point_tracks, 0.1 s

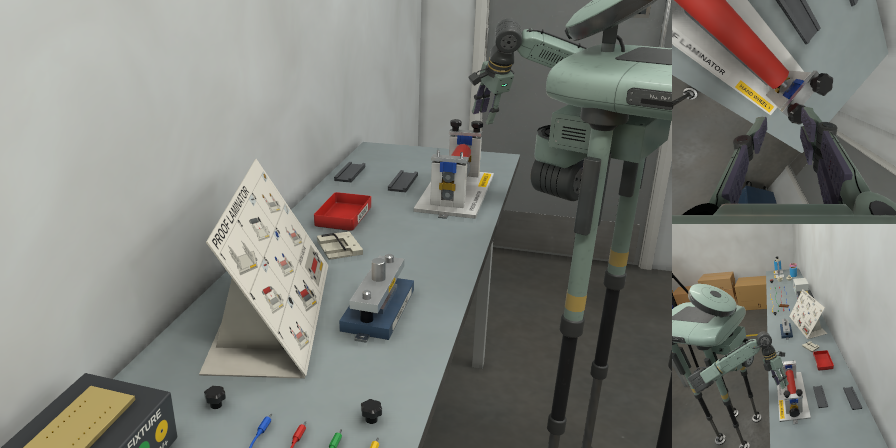R 429 -319 1948, -9 70 71, -39 -68 63, 43. Base. Camera 735, -3 -91 -41
0: (495.2, 75.8, 1.863)
1: (490.3, 118.0, 1.928)
2: (478.7, 105.3, 1.968)
base: (0.000, 0.000, 0.000)

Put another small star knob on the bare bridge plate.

0: (500.5, 79.0, 1.838)
1: (497.1, 120.7, 1.908)
2: (481.5, 108.7, 1.941)
